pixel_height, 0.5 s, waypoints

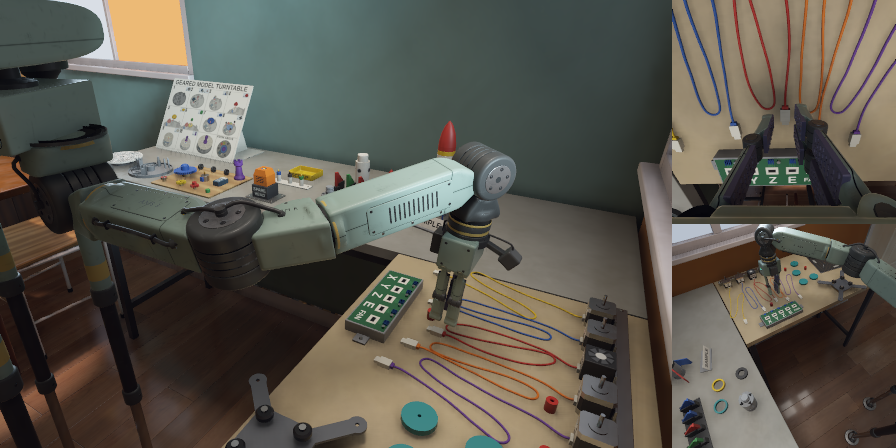R 192 441 609, -7 100 4, -52 0 -85, 24. Base. Camera 502, 0 43 90, 100 -1 0

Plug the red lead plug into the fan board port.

R445326021500499500500 B500500500
